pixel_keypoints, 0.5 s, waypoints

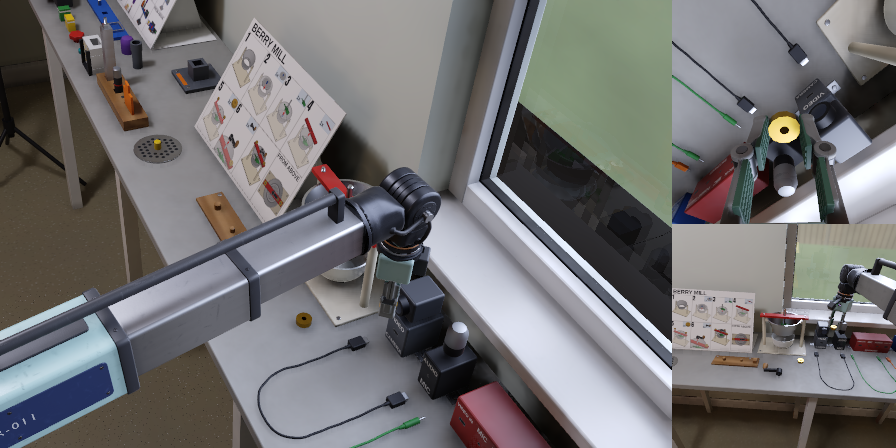R 87 124 1272, -7 70 71, 22 -68 69, 28. Camera 1089, 9 -75 -65

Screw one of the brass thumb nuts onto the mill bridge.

R554416550544501555540489537
